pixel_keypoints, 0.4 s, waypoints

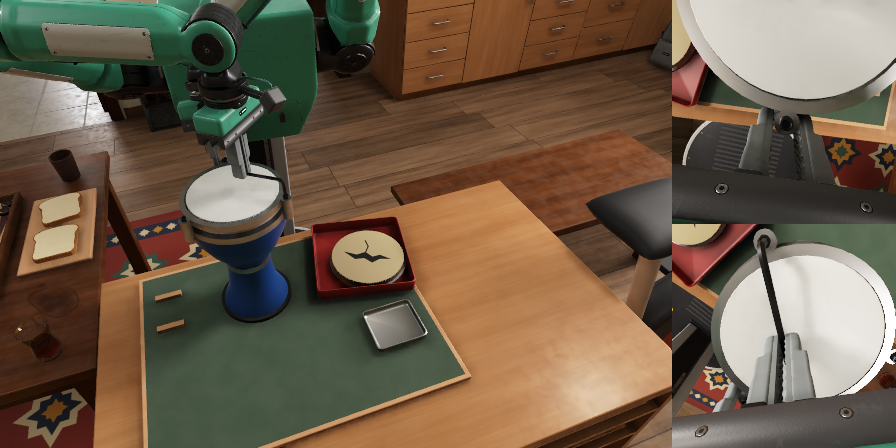R -153 -90 742, 4 74 67, -39 63 -67, 4. L -202 -110 844, 14 91 40, -95 23 -19, 17. Base. Camera 753, -4 -74 -68

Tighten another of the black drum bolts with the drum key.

R407304531424400524414407534 L374311500384412502395408498 B500500500
